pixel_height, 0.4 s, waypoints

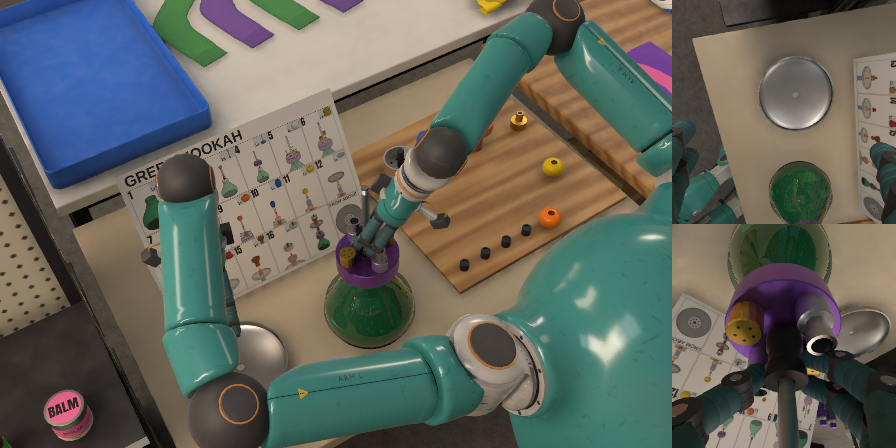R -1 998 823, -45 88 13, -31 -1 -95, 24, tips 0 -20 146, 12 21 147, -12 20 146. L -228 958 690, -1 100 0, -31 -1 95, 126, tips 0 75 145, 12 -74 147, -12 -74 147. Base. Camera 1231, -4 76 65, 100 5 0

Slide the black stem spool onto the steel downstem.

R367233230500500500485t500513496i500489496m500489497 B500500500
